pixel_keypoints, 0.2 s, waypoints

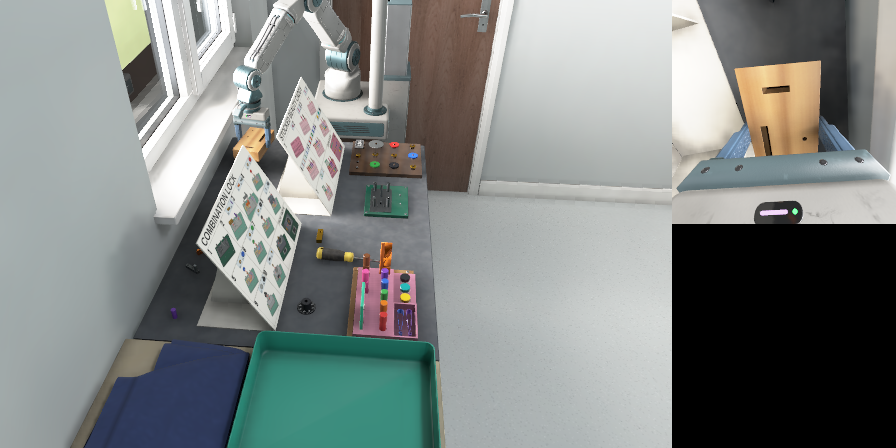R -275 -276 1836, 0 79 61, -97 -14 19, 88. Base. Camera 1005, 0 -79 -61

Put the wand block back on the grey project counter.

R413339507431390507404385506 B500500500
